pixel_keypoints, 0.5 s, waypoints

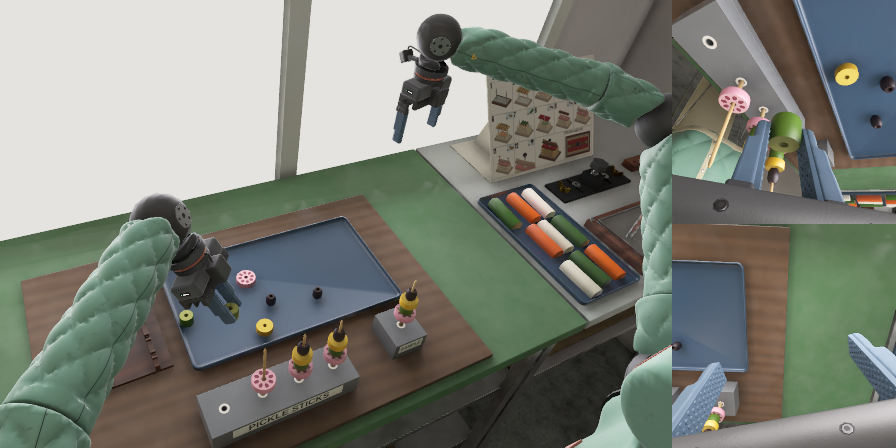R 177 -213 1167, -12 73 67, 72 -40 56, 110. L -182 147 908, 39 72 58, 14 -67 73, 26. Base. Camera 1809, 12 -73 -67

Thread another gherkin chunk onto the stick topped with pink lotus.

R591283500 L356580396401639403394670404 B500500500
